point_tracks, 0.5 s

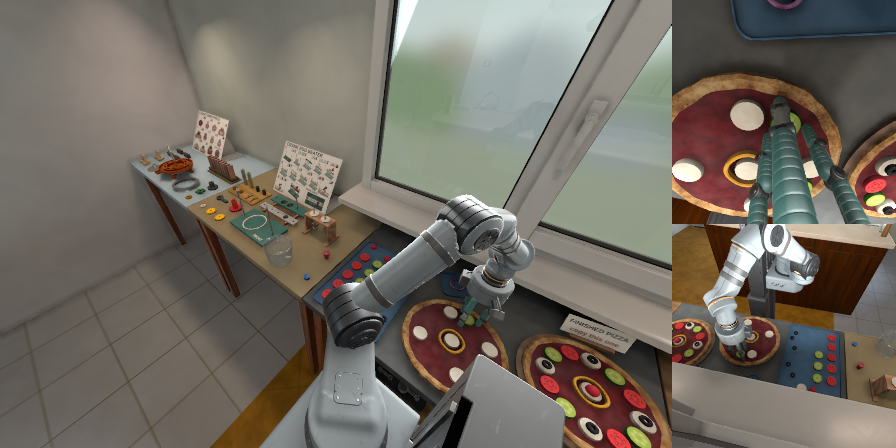R 422 300 778, -1 78 63, 86 -31 40, 48. Base. Camera 761, 0 -78 -63
0: (481.5, 294.6, 0.703)
1: (460.0, 321.9, 0.764)
2: (473.8, 312.1, 0.791)
base: (0.000, 0.000, 0.000)

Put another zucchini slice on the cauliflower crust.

0: (469.7, 283.9, 0.700)
1: (448.7, 312.4, 0.761)
2: (463.6, 302.4, 0.789)
